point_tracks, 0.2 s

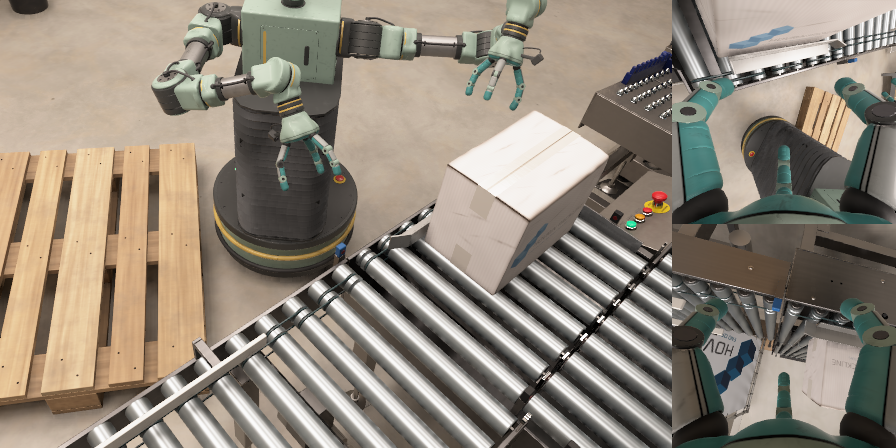R -53 -118 1396, 31 92 21, 90 -36 25, 134, tips 0 -75 146, 65 37 146, -65 37 146. L 395 -325 1497, -31 92 25, -33 14 -93, 121, tips 0 69 147, 59 -34 147, -59 -34 147. Camera 1788, 9 -68 -73
0: (296.2, 125.2, 1.370)
1: (283.1, 184.7, 1.376)
2: (341.6, 162.7, 1.415)
3: (0.000, -0.075, 0.146)
4: (0.065, 0.037, 0.146)
5: (-0.065, 0.037, 0.146)
10: (507.5, 49.4, 1.467)
11: (487.0, 94.0, 1.431)
12: (491.6, 97.6, 1.562)
13: (0.000, 0.069, 0.147)
14: (0.059, -0.034, 0.147)
15: (-0.059, -0.034, 0.147)

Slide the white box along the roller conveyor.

0: (308.2, 136.4, 1.358)
1: (300.5, 197.0, 1.349)
2: (356.5, 171.1, 1.396)
4: (0.064, 0.038, 0.146)
5: (-0.064, 0.038, 0.146)
10: (528.9, 41.9, 1.474)
11: (517.2, 86.0, 1.426)
12: (509.6, 91.3, 1.564)
13: (0.000, 0.069, 0.146)
15: (-0.059, -0.034, 0.146)
